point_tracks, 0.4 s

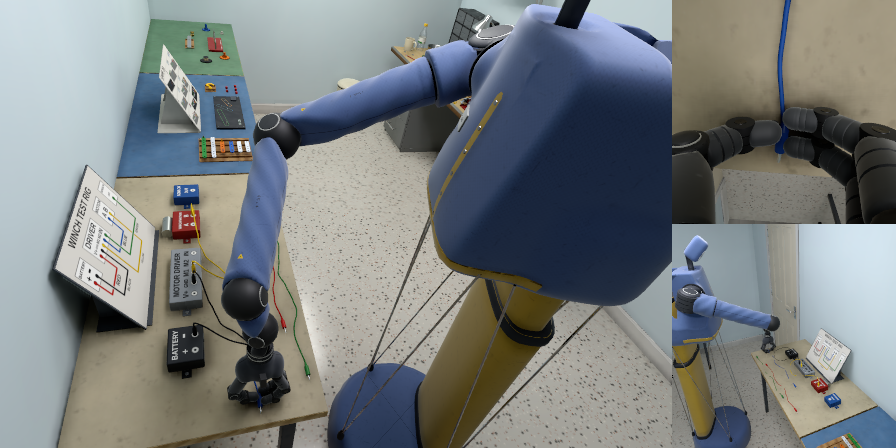R -191 435 1032, -11 80 59, 95 -9 31, 1, tips 0 -14 158, 15 8 159, -15 10 160. Base. Camera 1017, 13 -76 -64
0: (259.0, 368.3, 0.962)
1: (254.6, 397.7, 1.029)
2: (262.8, 395.8, 1.035)
3: (0.000, -0.014, 0.158)
4: (0.015, 0.008, 0.159)
5: (-0.015, 0.010, 0.160)
base: (0.000, 0.000, 0.000)

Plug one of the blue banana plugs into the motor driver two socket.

0: (259.0, 367.7, 0.960)
1: (254.8, 397.1, 1.028)
2: (262.8, 395.3, 1.034)
3: (0.000, 0.001, 0.149)
4: (0.015, -0.002, 0.153)
5: (-0.015, -0.003, 0.153)
